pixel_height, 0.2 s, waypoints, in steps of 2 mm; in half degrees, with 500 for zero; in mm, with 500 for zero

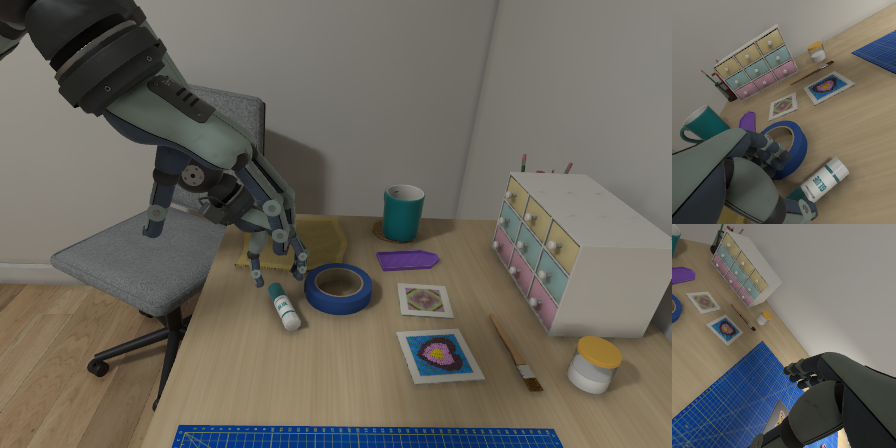R -84 174 303, 0 100 0, 100 0 3, 81, tips 13 -10 103, 18 89 104, 3 90 105, -11 90 102. L -68 405 564, 12 95 -29, -93 1 -37, 48, tips 12 -9 105, 18 -70 105, 3 -69 105, -11 -70 102. Camera 1208, 2 48 88, 100 -5 0

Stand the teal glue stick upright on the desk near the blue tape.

R217227517500500500500 L277275399499497500501t500501500i500501500m500500500r500500500
